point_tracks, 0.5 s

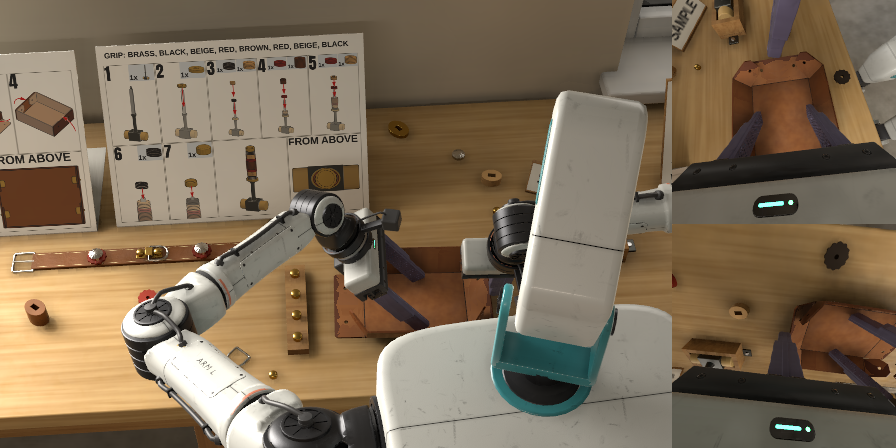R 246 95 1683, 3 33 94, -100 2 2, 0. L 125 115 1703, 59 51 63, 2 77 -64, 82. Base. Camera 1407, -2 -64 -77
0: (505.1, 261.5, 1.570)
1: (502.3, 285.0, 1.683)
2: (489.2, 285.2, 1.683)
10: (371.8, 259.6, 1.627)
11: (418.0, 324.5, 1.670)
12: (413.4, 270.8, 1.735)
base: (0.000, 0.000, 0.000)

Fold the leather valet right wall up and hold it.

0: (489.5, 257.4, 1.561)
1: (486.8, 281.4, 1.674)
2: (473.0, 281.6, 1.674)
10: (372.5, 261.7, 1.630)
11: (418.5, 326.7, 1.673)
12: (413.9, 273.1, 1.739)
